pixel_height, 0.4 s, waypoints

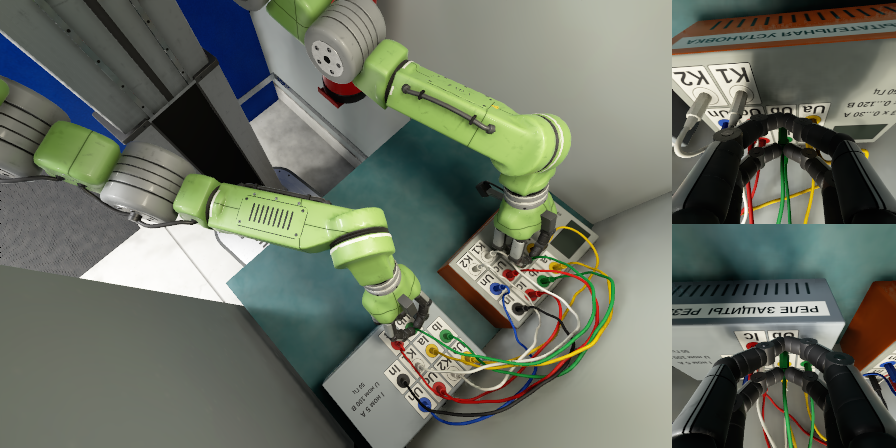R 93 614 7, 34 86 -39, 74 1 67, 0, tips 18 -3 145, 18 5 146, -18 8 145, -18 -8 145. L 318 613 134, 32 86 -39, 79 -1 61, 0, tips 18 3 145, 18 -5 145, -18 -9 145, -18 7 145. Base. Camera 746, -6 95 30, 100 6 0

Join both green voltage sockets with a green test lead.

R401318104502500500500t501536470i500452452m500452457r500548457 L512252107501500502500t500465472i500548453m500547458r500453458 B500500500
